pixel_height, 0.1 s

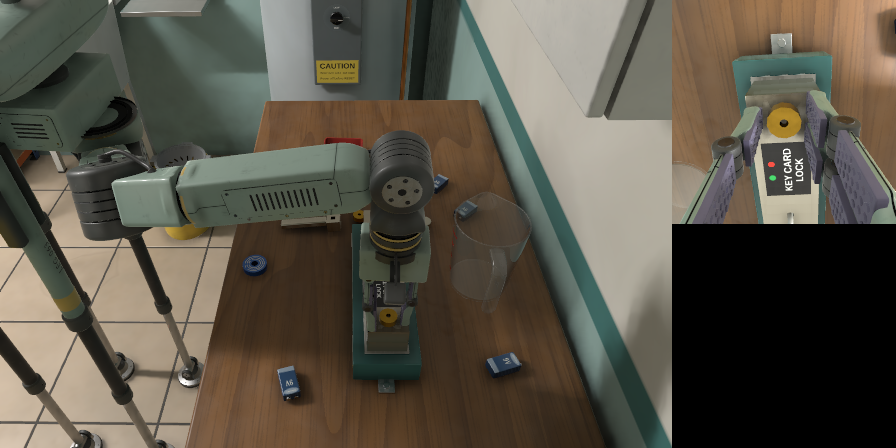R 65 584 445, 0 100 0, -100 0 8, 33. Base. Camera 702, -1 68 73, 100 2 0

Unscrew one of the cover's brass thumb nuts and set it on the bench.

R388311117500556500500
